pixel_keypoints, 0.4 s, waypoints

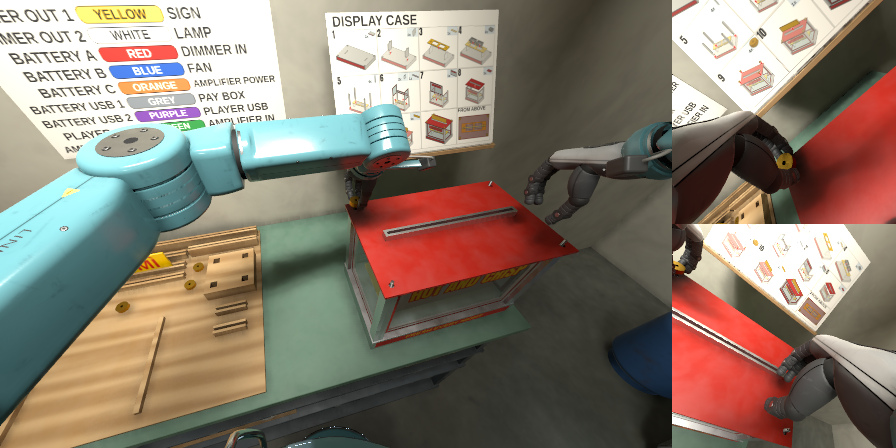R 361 -29 418, 0 71 70, 0 -70 71, 36, tips 15 21 124, 21 72 125, 4 72 126. L 52 -54 546, 0 71 71, 26 68 -68, 21, tips 13 -29 124, 21 -63 125, 3 -67 125. Base. Head 0 45. Camera 644, 0 -71 -70

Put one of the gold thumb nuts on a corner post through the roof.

R757376500t500500500i500499500m500500500 L525392501523469510519458491t502486496i499509497m500505498 B500500500 E501500
